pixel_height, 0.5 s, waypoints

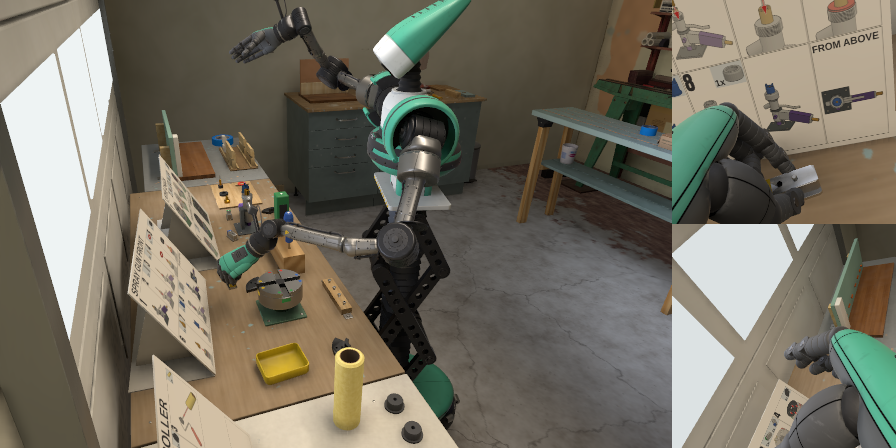R -302 199 1586, -72 51 -47, -48 11 87, 96, tips 15 -12 123, 21 106 124, 4 106 125, -13 107 122, -28 104 102. L -280 749 1129, -19 92 33, 86 0 51, 4, tips 15 -33 124, 17 -59 125, 7 -45 63, -10 -43 56, -22 -41 51. Base. Camera 832, 1 45 89, 100 -3 0

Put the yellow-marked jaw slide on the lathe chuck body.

R238052633 L231274107501564500496t502486495i502515495m500500500r500500500l501501501 B500500500
